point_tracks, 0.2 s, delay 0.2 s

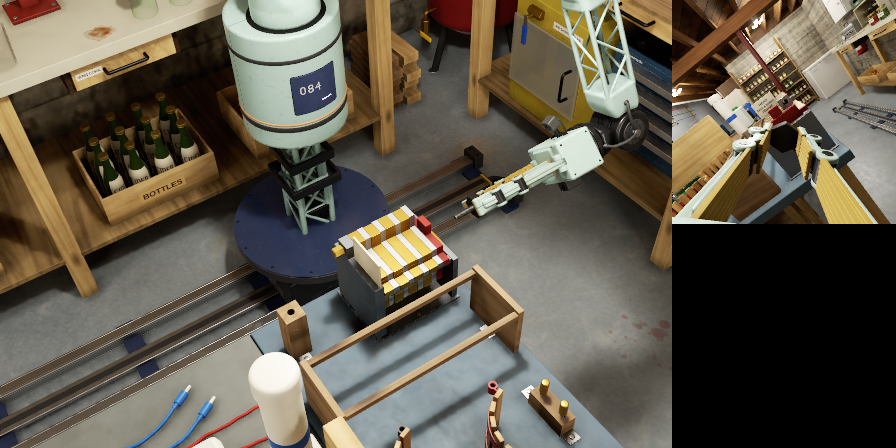R 278 -40 1518, -86 46 -22, -23 4 97, 40. Base. Camera 1227, -8 -69 -72
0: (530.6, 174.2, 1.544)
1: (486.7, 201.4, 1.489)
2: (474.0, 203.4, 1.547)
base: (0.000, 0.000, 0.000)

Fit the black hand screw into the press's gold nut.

0: (514.4, 199.0, 1.577)
1: (473.5, 226.8, 1.517)
2: (459.0, 222.3, 1.562)
